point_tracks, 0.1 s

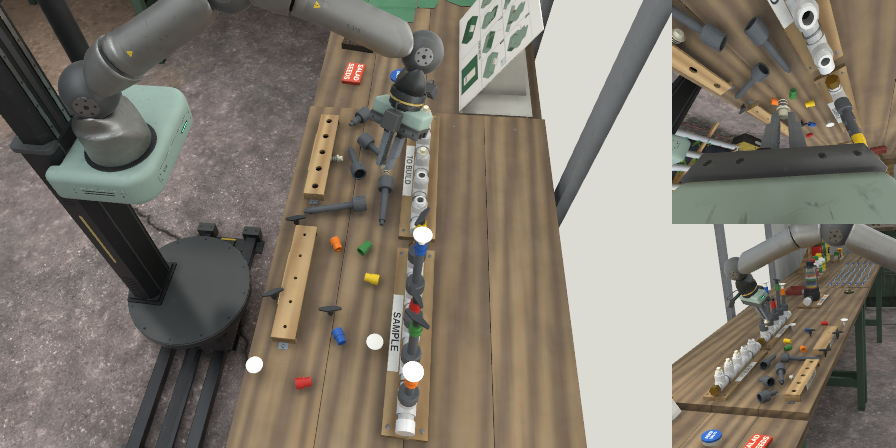R 102 -128 1049, -25 83 50, 79 47 -39, 11. Camera 959, -5 -58 -81
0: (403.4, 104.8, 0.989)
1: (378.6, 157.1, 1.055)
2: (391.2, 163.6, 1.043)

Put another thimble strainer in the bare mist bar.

0: (421.6, 112.4, 0.994)
1: (401.6, 167.9, 1.052)
2: (410.6, 171.1, 1.045)
